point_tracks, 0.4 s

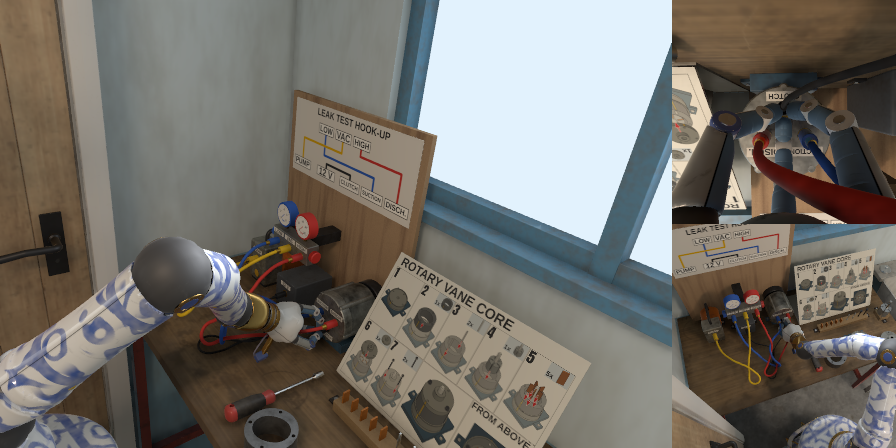R -46 243 1103, 60 32 73, -28 -77 57, 6, tips 0 -11 146, 11 5 146, -9 4 146. Base. Camera 1536, 10 -91 -41
0: (279.2, 319.4, 1.015)
1: (316.4, 333.8, 1.095)
2: (313.6, 323.7, 1.110)
3: (0.000, -0.011, 0.146)
4: (0.011, 0.005, 0.146)
5: (-0.009, 0.004, 0.146)
base: (0.000, 0.000, 0.000)

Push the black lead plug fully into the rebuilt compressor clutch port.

0: (281.4, 318.0, 1.018)
1: (318.6, 331.8, 1.099)
2: (315.8, 322.4, 1.112)
3: (0.000, -0.010, 0.146)
4: (0.009, 0.005, 0.146)
5: (-0.008, 0.005, 0.145)
